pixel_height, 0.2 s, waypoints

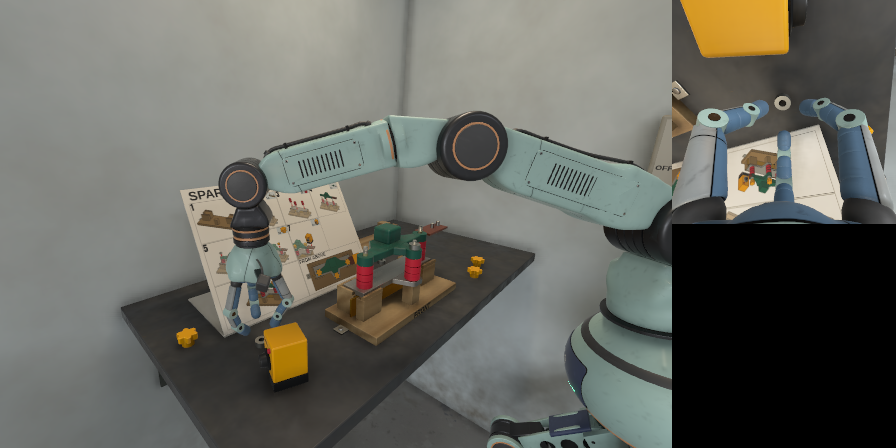R -138 338 522, 1 100 1, -99 1 13, 41, tips 0 -29 146, 25 14 147, -25 14 147. Base. Camera 391, 0 29 96, 100 -1 0

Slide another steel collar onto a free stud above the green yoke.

R258320050500500500501t500500500i501500500m500500500 B500500500
